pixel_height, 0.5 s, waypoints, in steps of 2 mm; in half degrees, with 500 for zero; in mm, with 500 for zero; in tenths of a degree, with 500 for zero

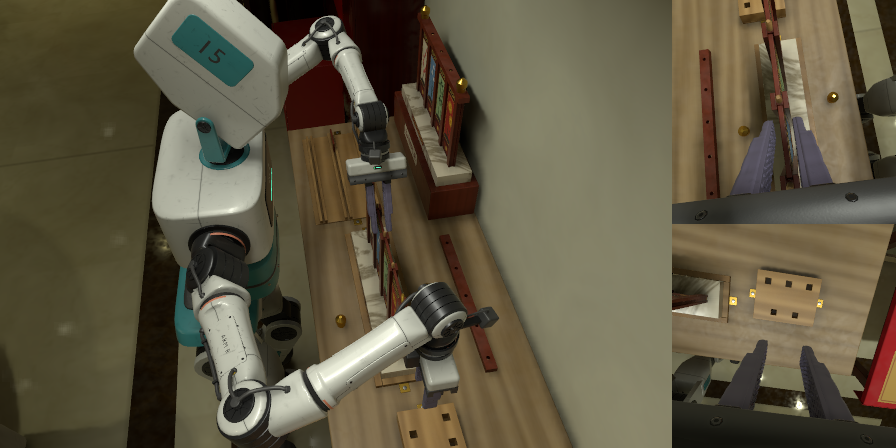R 105 933 417, 0 100 0, 15 0 -99, 40. L 51 1002 848, 7 90 -43, -99 0 -15, 22. Base. Camera 2029, -4 76 65, 100 6 0

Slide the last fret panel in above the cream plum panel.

R425387548500500500500 L381215530 B500500500
